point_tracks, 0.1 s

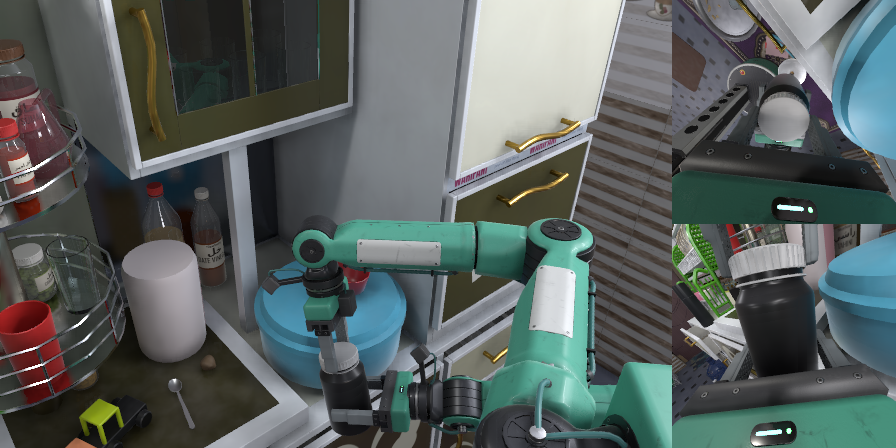R 13 313 1080, -97 4 24, 20 -39 90, 79. L 2 222 1045, 16 93 33, 27 -36 89, 67. Camera 898, 0 -85 -53
0: (409.5, 399.9, 1.051)
1: (336.9, 416.3, 1.035)
2: (347.6, 380.4, 1.124)
10: (324.5, 289.2, 1.006)
11: (342.7, 337.8, 1.084)
12: (329.5, 365.5, 1.006)

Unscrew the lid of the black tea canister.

0: (409.4, 400.3, 1.051)
1: (337.3, 414.7, 1.039)
2: (346.9, 382.7, 1.119)
10: (324.4, 289.4, 1.003)
11: (332.0, 339.8, 1.080)
12: (341.1, 362.4, 1.009)
